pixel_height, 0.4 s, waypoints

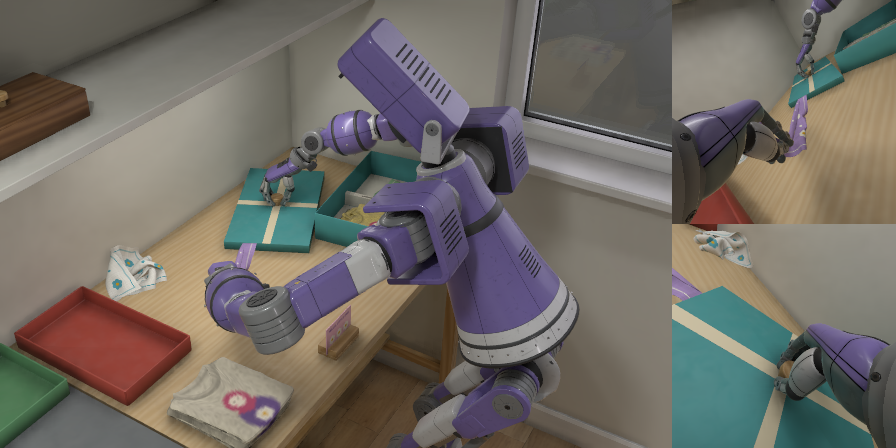R -168 1242 1983, -3 100 -2, -99 -3 10, 15, tips 16 35 122, 22 62 124, 4 68 124, -12 62 122. L -248 1186 1484, -6 95 29, 21 30 -93, 0, tips 14 -54 121, 24 -61 128, 4 -40 122, -13 -47 122. Base. Camera 1281, 0 55 83, 100 0 0

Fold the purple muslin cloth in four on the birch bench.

R279204029499501499485t503525489i498485494m500491498r500500500 L231305067499500500501t505480488i495529488m501503498 B500500500
